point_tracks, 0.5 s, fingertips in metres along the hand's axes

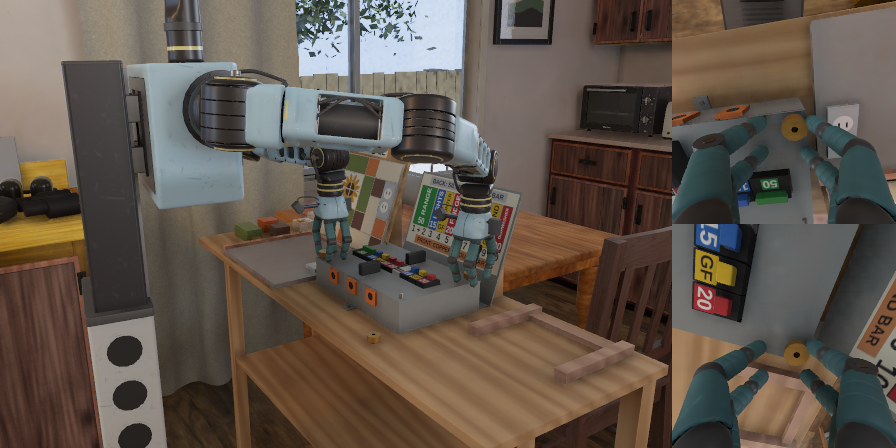R 275 101 1191, 1 96 27, 66 -21 72, 40, tips 18 -26 131, 19 30 132, -19 26 131, -19 -26 131. L -10 63 1357, 2 97 26, -38 -23 89, 39, tips 19 29 132, 19 -26 131, -19 -25 131, -19 26 131. Base. Camera 497, -2 -96 -26
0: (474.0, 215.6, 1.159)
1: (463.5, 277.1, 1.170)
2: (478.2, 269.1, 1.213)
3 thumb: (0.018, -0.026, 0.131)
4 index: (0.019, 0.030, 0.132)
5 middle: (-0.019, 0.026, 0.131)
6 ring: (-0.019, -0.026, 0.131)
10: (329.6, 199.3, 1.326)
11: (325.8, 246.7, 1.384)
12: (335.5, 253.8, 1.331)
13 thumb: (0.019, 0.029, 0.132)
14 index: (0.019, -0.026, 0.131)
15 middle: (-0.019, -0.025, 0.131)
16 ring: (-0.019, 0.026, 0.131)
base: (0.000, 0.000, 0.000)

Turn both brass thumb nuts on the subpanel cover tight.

0: (471.4, 213.0, 1.185)
1: (461.8, 272.8, 1.197)
2: (475.1, 266.0, 1.236)
3 thumb: (0.019, -0.025, 0.131)
4 index: (0.019, 0.025, 0.131)
5 middle: (-0.019, 0.025, 0.131)
10: (317.9, 197.8, 1.344)
11: (315.4, 245.0, 1.399)
12: (323.6, 251.2, 1.351)
13 thumb: (0.018, 0.024, 0.131)
14 index: (0.019, -0.024, 0.131)
16 ring: (-0.019, 0.025, 0.131)
base: (0.000, -0.001, -0.003)
